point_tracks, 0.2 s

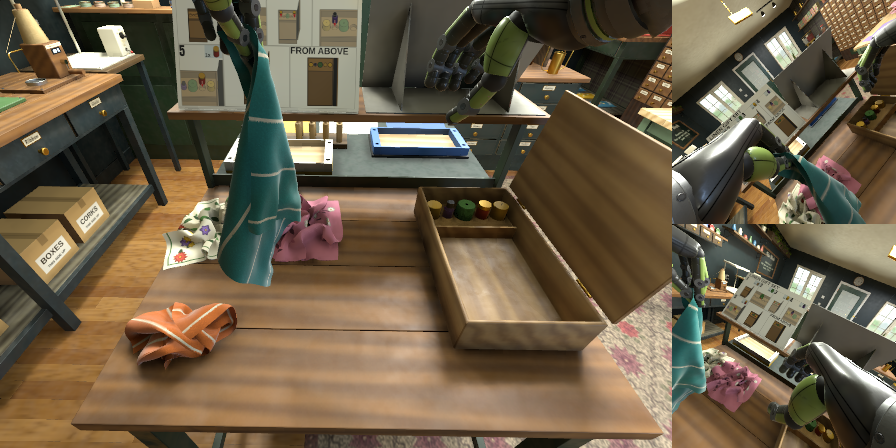R 127 -148 356, -36 51 78, -17 -86 48, 46, tips 15 16 124, 21 77 125, 4 77 125, -12 77 122, -27 79 110. L -98 -194 340, 12 50 86, -34 83 -44, 0, tips 13 -48 124, 22 -55 127, 2 -49 126, -13 -47 122, -28 -49 109. Base. Head 0 40. Camera 539, 1 -76 -65
0: (536.8, -25.2, 0.262)
1: (456.1, 113.4, 0.340)
2: (436.4, 75.6, 0.371)
3: (0.015, 0.016, 0.124)
4: (0.021, 0.077, 0.125)
5: (0.004, 0.077, 0.125)
6: (-0.012, 0.077, 0.122)
7: (-0.027, 0.079, 0.110)
10: (188.1, -109.0, 0.237)
11: (241.1, 51.6, 0.336)
12: (249.5, 41.1, 0.345)
13: (0.013, -0.048, 0.124)
14: (0.022, -0.055, 0.127)
15: (0.002, -0.049, 0.126)
16: (-0.013, -0.047, 0.122)
17: (-0.028, -0.049, 0.109)
base: (0.000, 0.000, 0.000)
head: (-0.001, 0.699)

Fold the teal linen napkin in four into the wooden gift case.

0: (531.9, 16.3, 0.281)
1: (445.6, 134.8, 0.353)
2: (431.1, 97.2, 0.387)
4: (0.021, 0.078, 0.125)
7: (-0.027, 0.079, 0.109)
10: (187.8, -109.2, 0.237)
11: (240.8, 51.6, 0.336)
12: (249.3, 41.0, 0.344)
13: (0.019, -0.076, 0.110)
14: (0.019, -0.032, 0.117)
15: (0.005, -0.039, 0.120)
